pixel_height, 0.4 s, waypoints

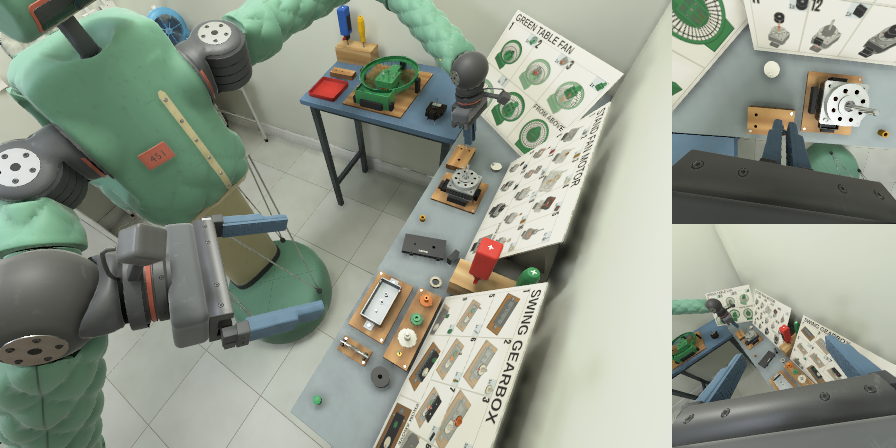R -105 300 161, 81 48 34, 39 0 -92, 110. L 274 702 741, 14 98 -11, -65 1 -76, 8. Camera 824, -15 81 56, 98 18 0

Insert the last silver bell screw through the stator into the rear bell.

R291261524500500500500 L477144192500551500492
